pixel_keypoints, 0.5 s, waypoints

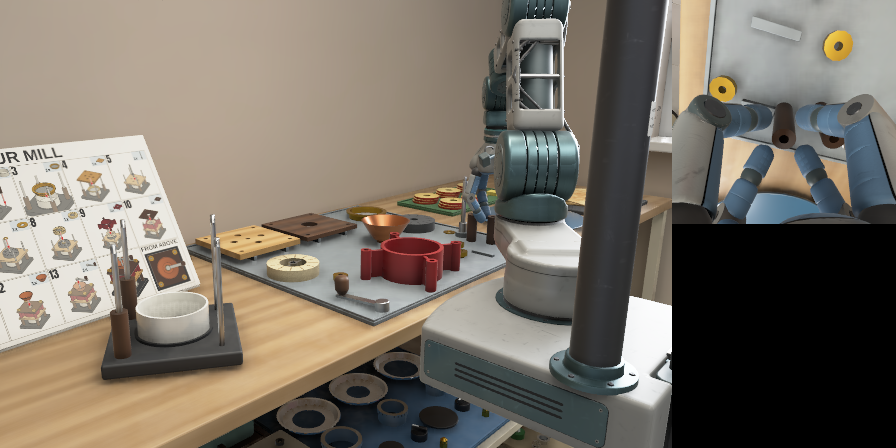R 344 -21 1340, 0 97 25, -28 -24 93, 36, tips 0 -28 158, 28 0 157, 0 28 158, -27 0 157. Base. Camera 397, 0 -97 -26

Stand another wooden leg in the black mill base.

R658406500660491504649483497t500505500i496500500m500495500r505500500 B500500500
